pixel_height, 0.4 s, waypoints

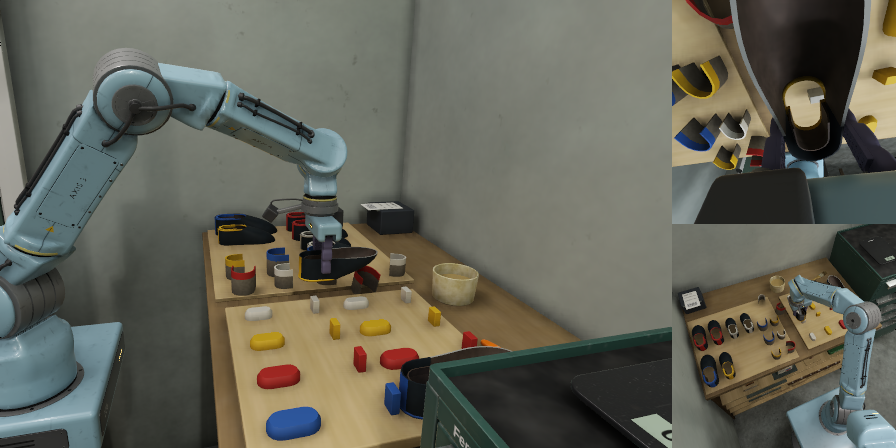R -25 308 834, -1 100 -1, 29 -1 -96, 50. Camera 416, 1 28 96, 100 -3 0

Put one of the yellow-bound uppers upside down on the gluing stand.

R374283101500498500497
